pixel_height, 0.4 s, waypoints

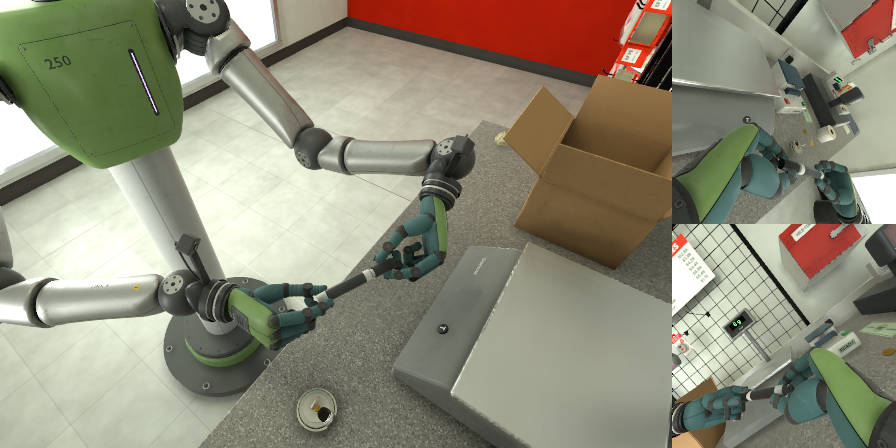R -29 471 281, 93 11 34, 36 -24 -90, 0, tips 19 34 124, 16 59 126, 5 33 102, -10 43 56, -22 42 51. L 70 457 333, -88 24 -40, -47 -38 80, 0, tips 18 -35 124, 15 -62 125, 6 -40 95, -10 -43 56, -22 -42 51. Camera 597, -1 74 68, 100 2 0

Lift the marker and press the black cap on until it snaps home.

R320299126500500500500t501530486i506470485m500499499r500500500l500500500 L387263140500500500504t500502500i500497500m500499500r500500500l500500500
